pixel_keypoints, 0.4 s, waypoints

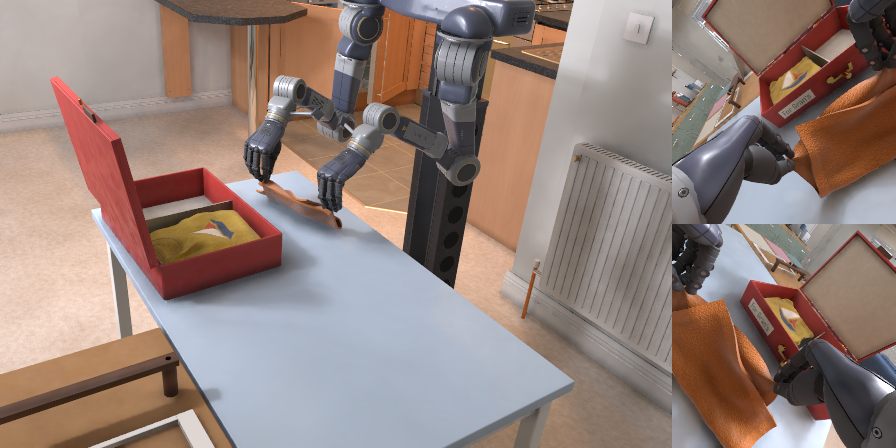R -182 -121 1629, -13 90 41, -43 32 -84, 0, tips 16 39 125, 22 52 126, 5 51 126, -13 47 122, -28 49 109. L -17 -48 1515, -12 91 41, 77 -17 61, 0, tips 16 -38 125, 22 -52 126, 4 -49 124, -13 -47 122, -27 -49 109. Base. Camera 776, 6 -88 -48

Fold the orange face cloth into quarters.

R433332496429400493424402494t504538480i497479490m500487493r500500500l500500500 L491370485486443483480443483t504463480i496522489m501508495r500500500l500500500 B500500500
